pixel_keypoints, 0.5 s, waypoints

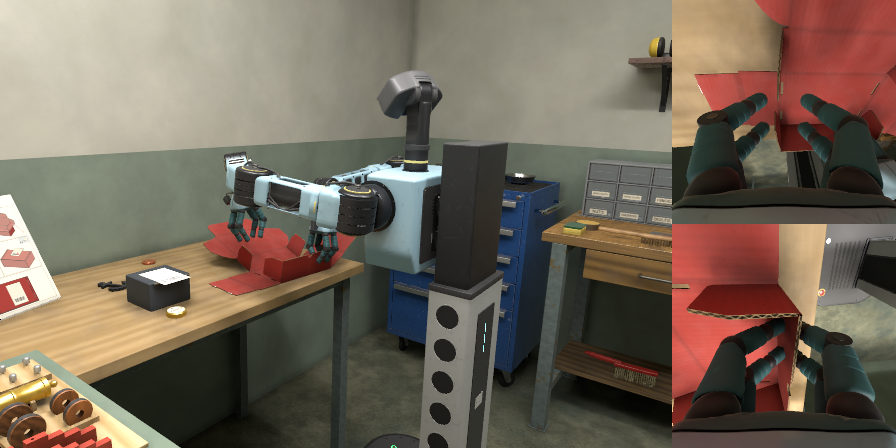R -46 108 1595, -8 99 8, 76 11 -65, 0, tips 19 -5 129, 19 8 130, -19 8 131, -19 -5 130. L -264 34 1557, 15 98 16, 66 -22 72, 33, tips 18 25 131, 19 -25 131, -19 -25 131, -19 25 131. Base. Camera 508, 2 -97 -22

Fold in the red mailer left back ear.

R489496508484552508489553509t500520488i500465473m500463471r500535473 L409459496424512501409519494i500499500m500500500r500500500 B500500500
